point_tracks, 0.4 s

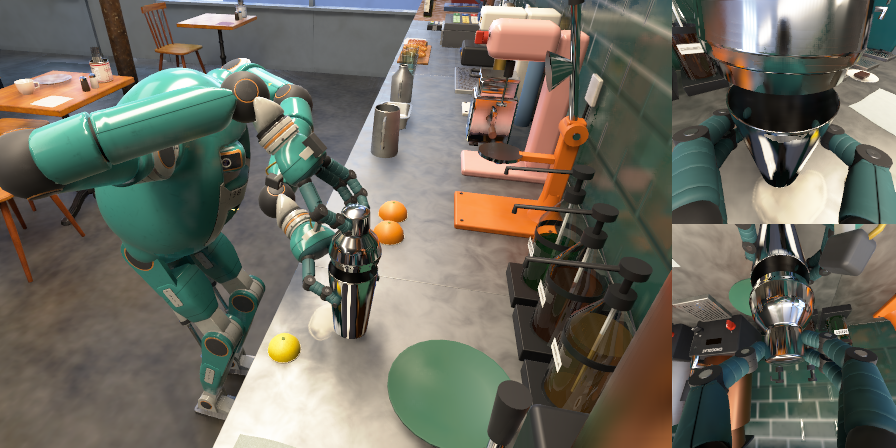R 22 -13 680, 66 73 19, 36 -53 77, 37, tips 0 -27 145, 12 26 146, -12 29 147. L 27 111 757, 61 67 -42, -77 35 -54, 67, tips 0 40 145, 12 -44 147, -12 -44 147. Camera 611, 1 -83 -56
0: (297.1, 156.0, 0.657)
1: (342.9, 224.4, 0.658)
2: (355.5, 205.4, 0.702)
3: (0.000, -0.027, 0.145)
4: (0.012, 0.026, 0.146)
5: (-0.012, 0.029, 0.147)
10: (310.1, 239.3, 0.807)
11: (331.1, 298.5, 0.733)
12: (368.9, 276.8, 0.780)
13: (0.000, 0.040, 0.145)
14: (0.012, -0.044, 0.147)
15: (-0.012, -0.044, 0.147)

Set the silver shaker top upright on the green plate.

0: (312.7, 162.5, 0.637)
1: (361.9, 230.1, 0.643)
2: (370.4, 215.2, 0.676)
3: (0.000, 0.002, 0.133)
4: (0.012, 0.003, 0.138)
5: (-0.012, 0.003, 0.138)
10: (310.0, 239.2, 0.807)
11: (334.3, 296.4, 0.737)
12: (365.8, 278.3, 0.776)
13: (0.000, 0.008, 0.136)
14: (0.012, -0.016, 0.142)
15: (-0.012, -0.016, 0.142)
